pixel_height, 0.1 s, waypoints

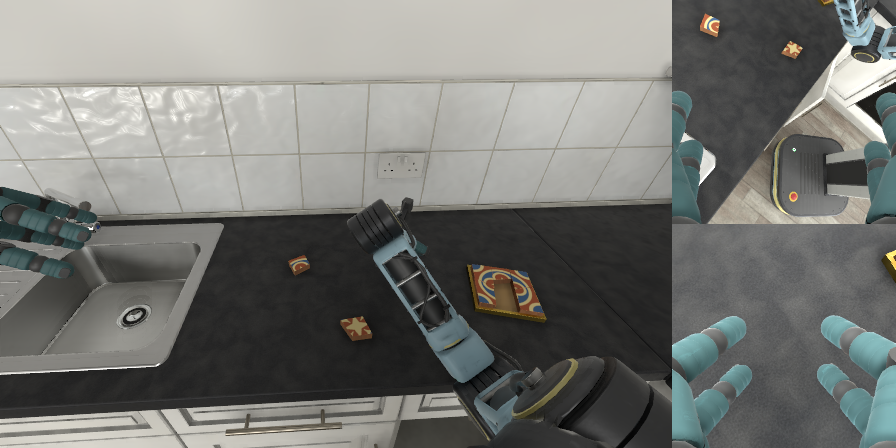R 146 438 505, 38 74 56, 83 0 -56, 46, tips 19 -31 131, 19 31 131, -19 32 131, -19 -31 131. L -298 210 269, 72 63 28, 59 -34 -73, 112, tips 19 66 131, 19 -66 131, -19 -66 131, -19 66 131. Base. Camera 520, 0 58 82, 100 0 0

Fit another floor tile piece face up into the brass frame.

R350246083498515502501t500500500i500500500m500500500 L070238310500500500500 B500500500
